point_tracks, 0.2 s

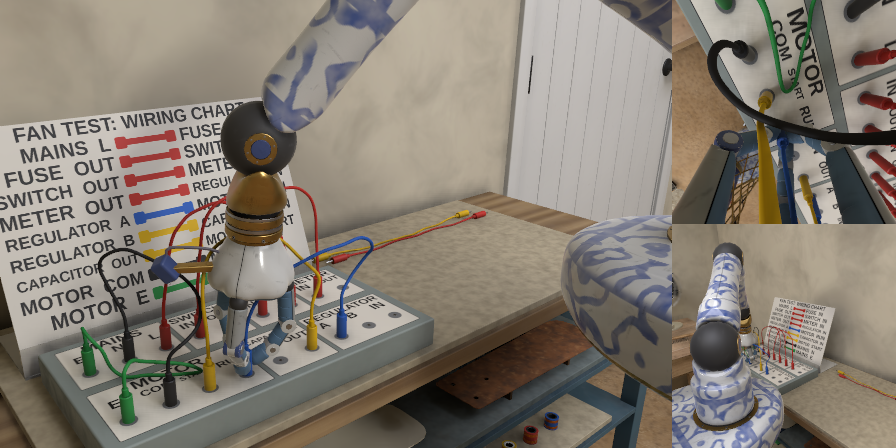R -100 149 737, -10 92 37, 21 -35 91, 5, tips 0 -13 146, 8 6 144, -6 6 143. Base. Camera 461, 0 -94 -34
0: (251.3, 259.0, 0.692)
1: (242.4, 361.4, 0.726)
2: (250.0, 349.5, 0.749)
3: (0.000, -0.013, 0.146)
4: (0.008, 0.006, 0.144)
5: (-0.006, 0.006, 0.143)
base: (0.000, 0.000, 0.000)

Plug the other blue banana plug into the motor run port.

0: (251.9, 272.3, 0.698)
1: (242.1, 376.6, 0.726)
2: (253.4, 357.8, 0.761)
3: (0.000, 0.011, 0.131)
4: (-0.017, -0.010, 0.124)
5: (0.017, -0.010, 0.124)
